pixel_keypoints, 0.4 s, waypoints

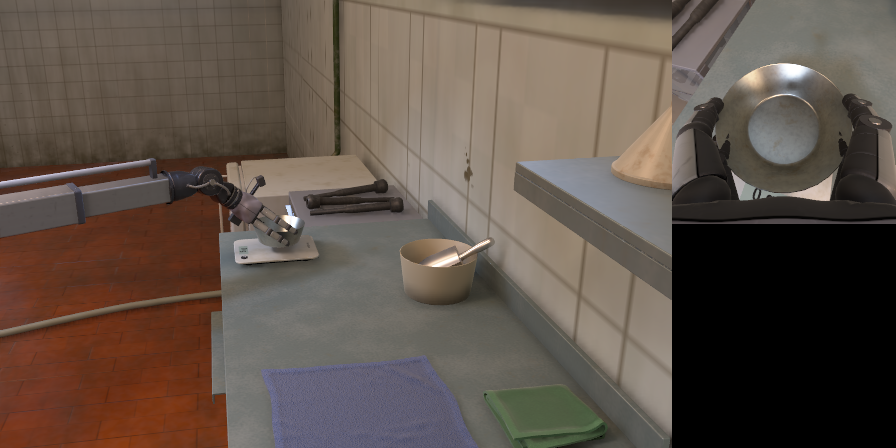R -154 11 1890, 69 48 54, 45 29 -84, 126, tips 18 -75 146, 18 73 146, -18 69 148, -18 -70 148. Camera 713, -1 -94 -33

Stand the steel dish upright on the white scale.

R406472500431494498450517502t499510503i501480505m501490503r501511503
